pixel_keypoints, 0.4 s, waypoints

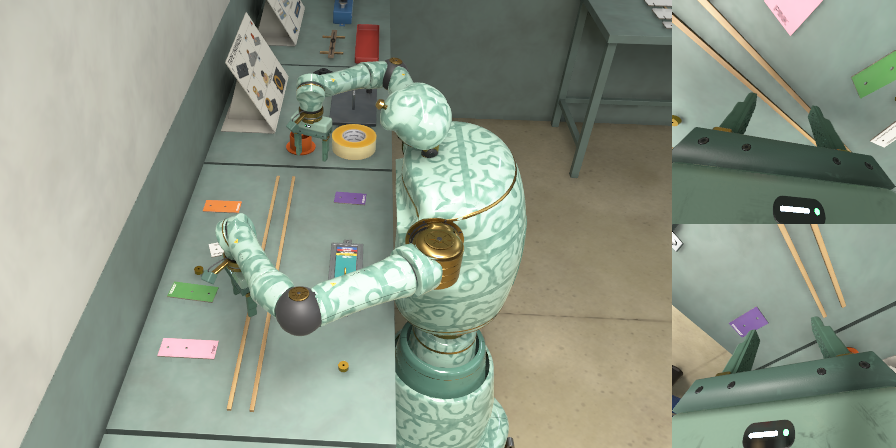R -70 -207 1966, 0 77 64, -92 -26 30, 73. L -217 181 1597, 0 77 64, -51 -55 66, 73. Base. Camera 1251, 1 -77 -64

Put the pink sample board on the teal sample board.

R474340500 L354585478362619482359662475 B500500500
